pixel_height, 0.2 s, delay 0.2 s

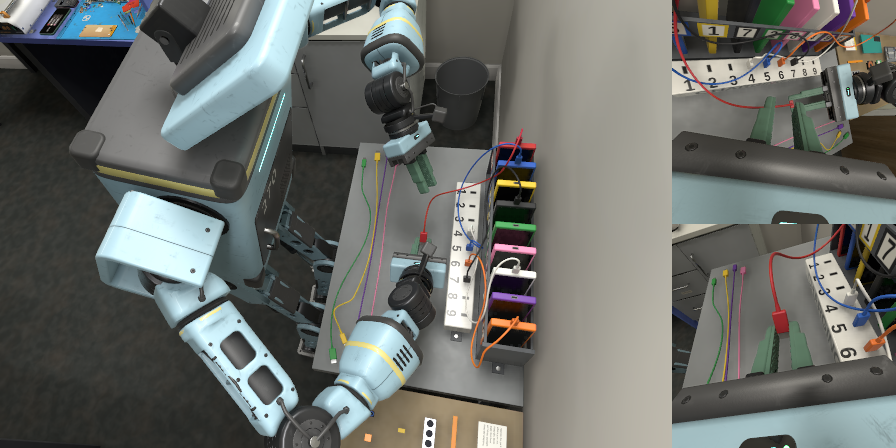R 49 934 442, 18 50 85, 98 0 -21, 14. L 64 826 531, 33 73 -60, -57 -36 -74, 22. Base. Camera 1025, -14 87 48, 99 16 0

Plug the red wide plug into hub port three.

R422243090500500500486 L411201171491467509500 B500500500
